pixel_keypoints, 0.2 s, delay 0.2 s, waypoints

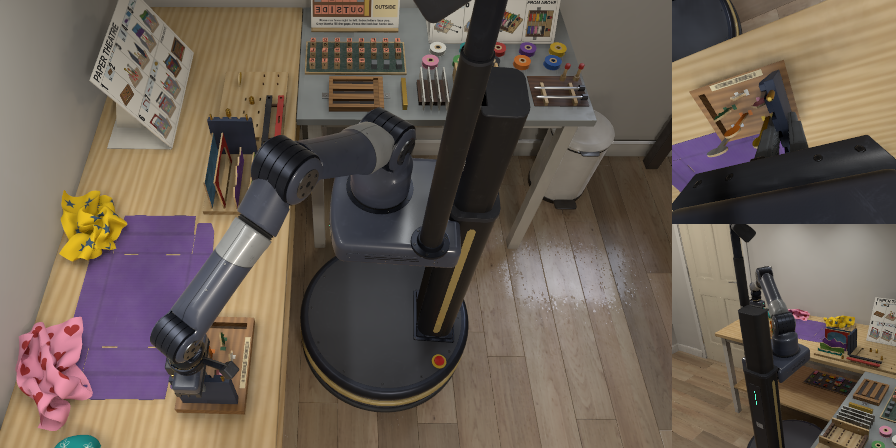R -272 317 1168, -1 56 83, -2 83 -56, 15. Base. Camera 1293, 0 -56 -83

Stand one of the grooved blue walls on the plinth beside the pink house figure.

R354704509367728505366743512 B500500500
